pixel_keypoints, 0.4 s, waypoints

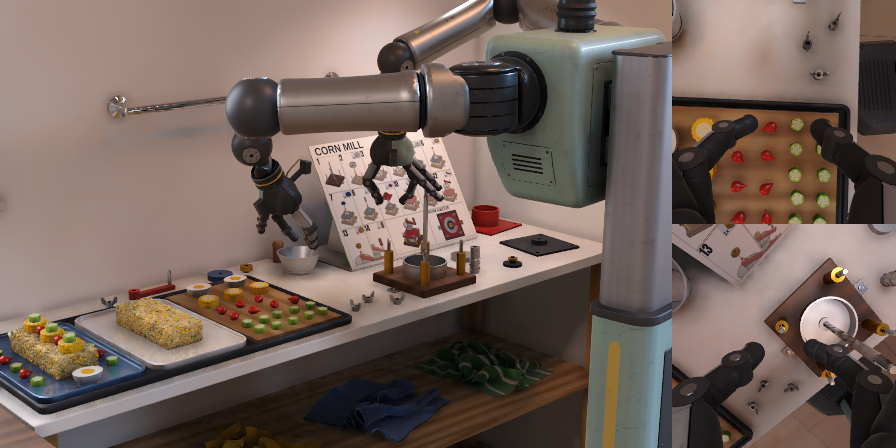R 118 -57 2371, 1 87 49, 100 -2 2, 32, tips 0 -26 145, 23 102 129, 0 24 146, -23 101 131. L -68 28 2186, 38 75 55, 63 22 -74, 43, tips 0 32 145, 23 -102 129, 0 -30 146, -23 -103 129. Base. Camera 748, 0 -97 -26

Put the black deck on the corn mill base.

R575339503562417503589418498t500501500i500500500m500500500r500502498 L440451500476526499454514501t500500500i500500500m500499500r500500500 B500500500
